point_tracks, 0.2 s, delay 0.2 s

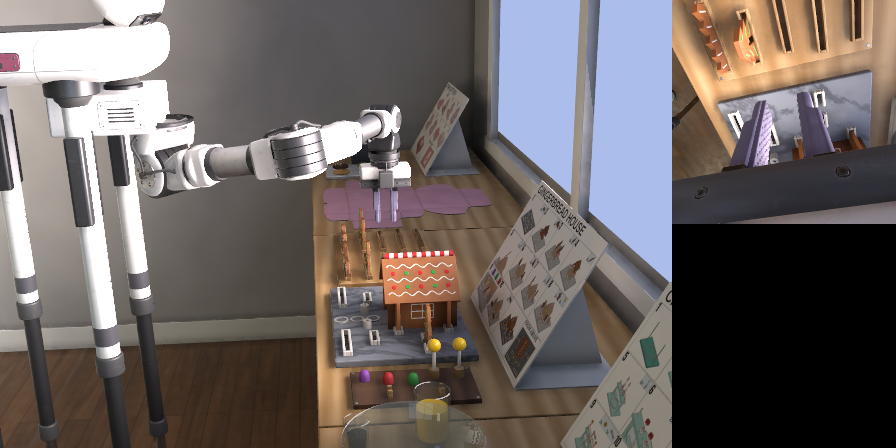R 113 -18 1926, 4 95 30, 100 -5 3, 25. Base. Camera 1529, -4 -95 -30
0: (383.5, 163.9, 1.890)
1: (374.8, 215.6, 1.925)
2: (394.3, 214.7, 1.926)
base: (0.000, 0.000, 0.000)

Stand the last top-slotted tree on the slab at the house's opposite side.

0: (374.4, 156.9, 1.989)
1: (366.1, 206.0, 2.025)
2: (384.6, 205.2, 2.026)
